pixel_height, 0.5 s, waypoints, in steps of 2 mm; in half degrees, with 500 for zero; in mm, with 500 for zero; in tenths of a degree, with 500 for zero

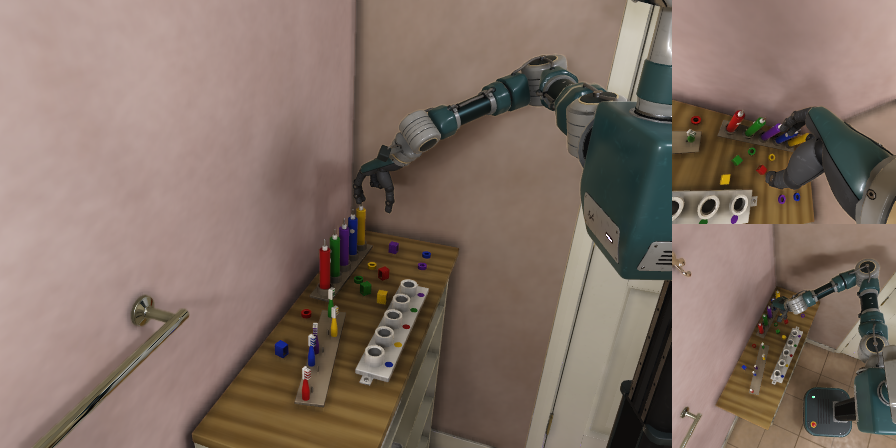R 96 588 1243, 0 100 -1, -75 1 66, 68, tips 15 5 124, 24 86 126, 6 89 125, -10 40 66, -21 39 60. Base. Camera 1703, 0 46 89, 100 -1 0

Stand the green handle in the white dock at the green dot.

R373201558500500500475t500513500i500488500m500486500r500500500l500500501 B500500500
